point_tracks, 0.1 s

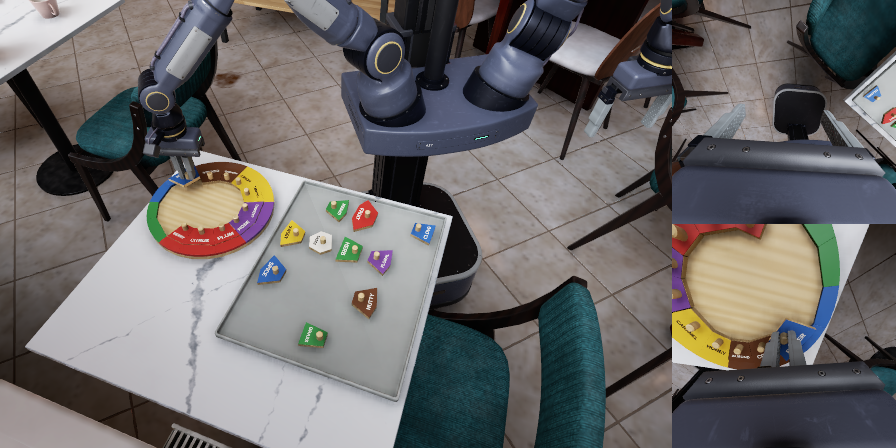R -353 -121 1038, 1 64 77, -100 -5 5, 11. L 527 -185 810, 0 64 77, -98 17 -14, 110. Base. Camera 1532, 0 -64 -77
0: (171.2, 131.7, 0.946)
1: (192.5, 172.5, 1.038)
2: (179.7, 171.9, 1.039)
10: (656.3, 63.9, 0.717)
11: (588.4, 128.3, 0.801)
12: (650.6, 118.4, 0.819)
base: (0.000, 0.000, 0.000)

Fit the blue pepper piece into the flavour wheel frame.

0: (172.1, 135.1, 0.955)
1: (192.2, 175.2, 1.046)
2: (181.1, 174.7, 1.047)
10: (656.4, 63.9, 0.718)
11: (588.5, 128.3, 0.801)
12: (650.7, 118.5, 0.819)
